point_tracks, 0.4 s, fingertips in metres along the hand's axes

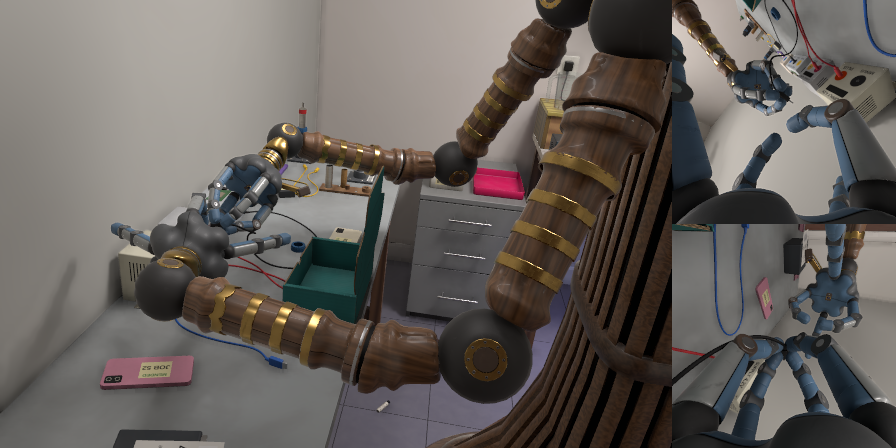R -220 -3 1158, -37 66 -66, -64 -69 -33, 10, tips 0 -13 178, 15 1 179, 0 16 179, -14 -1 178. L -238 13 1060, -4 -26 96, -8 96 26, 17, tips 0 19 163, 146 0 157, 0 -18 163, -146 0 158. Base. Camera 1465, 5 -91 -42
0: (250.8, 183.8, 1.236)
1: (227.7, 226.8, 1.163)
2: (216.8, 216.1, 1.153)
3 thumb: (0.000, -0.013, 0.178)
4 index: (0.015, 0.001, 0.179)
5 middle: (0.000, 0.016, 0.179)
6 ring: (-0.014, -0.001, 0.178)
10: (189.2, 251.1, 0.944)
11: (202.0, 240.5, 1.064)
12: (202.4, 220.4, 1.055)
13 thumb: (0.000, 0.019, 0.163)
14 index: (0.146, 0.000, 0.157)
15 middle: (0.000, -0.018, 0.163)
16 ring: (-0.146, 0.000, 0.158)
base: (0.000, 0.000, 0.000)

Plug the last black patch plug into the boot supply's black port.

0: (233.7, 182.8, 1.173)
1: (204.7, 236.7, 1.157)
2: (196.7, 231.5, 1.146)
3 thumb: (0.000, 0.006, 0.166)
4 index: (-0.014, 0.000, 0.159)
5 middle: (0.000, -0.013, 0.159)
6 ring: (0.015, 0.000, 0.159)
10: (137.7, 273.2, 0.883)
11: (171.7, 264.3, 1.003)
12: (174.2, 243.1, 0.995)
15 middle: (0.000, -0.019, 0.163)
